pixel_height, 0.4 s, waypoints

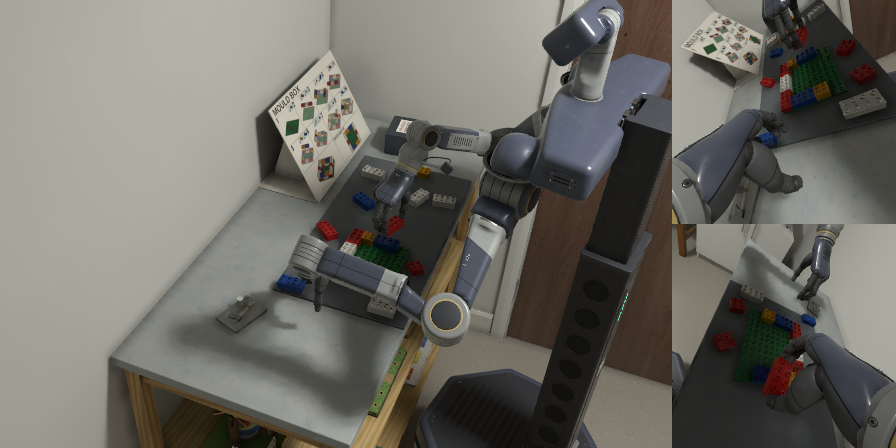R 178 1181 1517, -1 100 0, -69 -1 -73, 58, tips 15 10 125, 23 83 125, 6 83 125, -10 42 56, -22 41 51. L -3 1190 1259, 0 100 -1, -8 -1 -100, 72, tips 14 -3 124, 24 -90 125, 6 -90 126, -10 -40 66, -21 -39 59. Base. Camera 1269, 2 62 79, 100 -3 0

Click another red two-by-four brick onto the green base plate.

R402233082500469500485t502530495i499483498m500485497r500501499l500501499 L319292079500500500499t500501500i500500500m499500500r500500499l500500500 B500500500
